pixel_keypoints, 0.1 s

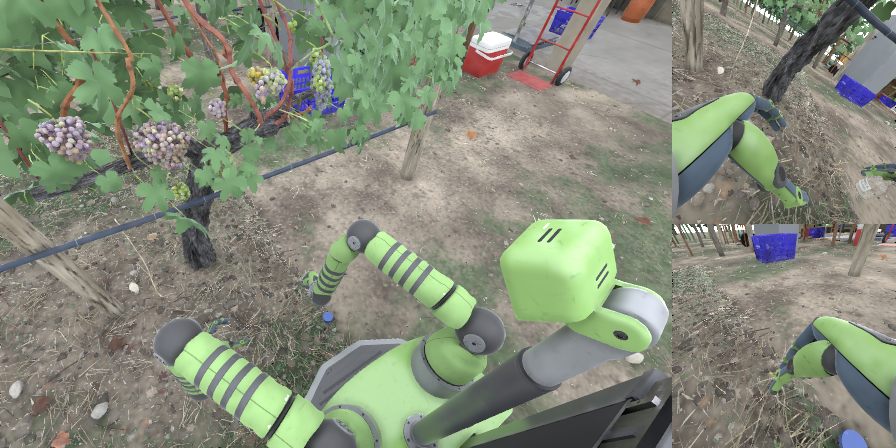R -162 280 1427, -56 41 72, 30 -71 63, 3, tips 17 24 147, 15 51 143, 7 35 76. L -388 413 1212, 49 -14 86, 78 50 -37, 103, tips 15 18 143, 23 -99 143, 6 -100 144. Camera 1438, 6 -65 -76

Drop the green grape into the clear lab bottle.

R488566508473578512473575506t499507500i501494497m501500497 L373680500411674498388642502t500500499i500500500m500500500
